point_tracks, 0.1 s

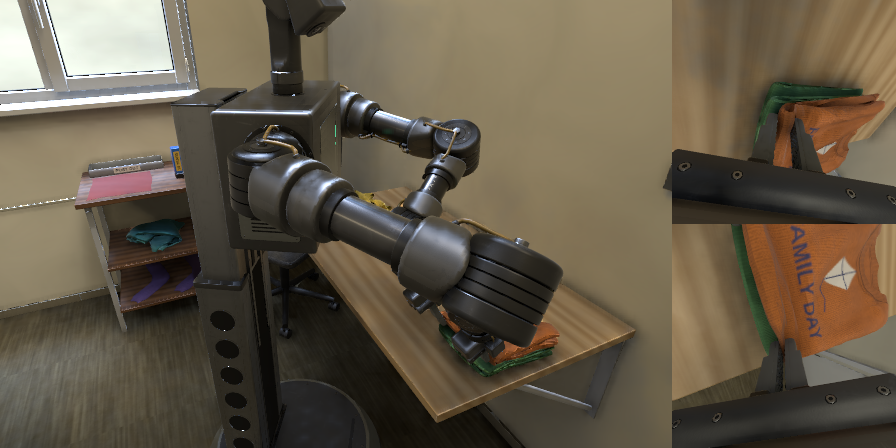R 319 273 894, 37 62 69, 78 -61 13, 5. L 259 218 1004, 49 75 44, 79 -60 14, 17. Base. Camera 723, -1 -89 -45
0: (478.6, 326.8, 0.811)
1: (481.8, 356.5, 0.893)
2: (490.6, 348.7, 0.896)
10: (424.4, 280.0, 0.951)
11: (450.6, 310.2, 1.006)
12: (438.7, 320.1, 1.001)
base: (0.000, 0.000, 0.000)

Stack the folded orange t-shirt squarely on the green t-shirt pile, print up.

0: (479.0, 325.0, 0.810)
1: (477.4, 358.9, 0.889)
2: (494.6, 344.1, 0.896)
10: (424.3, 278.8, 0.949)
11: (452.5, 307.5, 1.006)
12: (436.5, 320.8, 0.999)
